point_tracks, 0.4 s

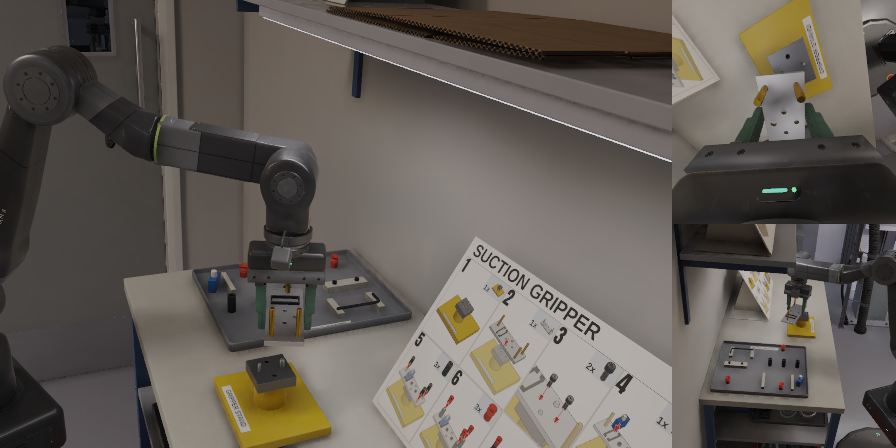R -77 145 996, -6 92 38, -100 -4 -7, 58. Base. Camera 644, 6 -92 -38
0: (286.6, 246.6, 0.950)
1: (309.6, 319.5, 0.999)
2: (257.9, 318.1, 0.993)
base: (0.000, 0.000, 0.000)

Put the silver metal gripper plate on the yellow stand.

0: (296.9, 264.1, 0.902)
1: (315.9, 335.5, 0.960)
2: (271.2, 343.0, 0.935)
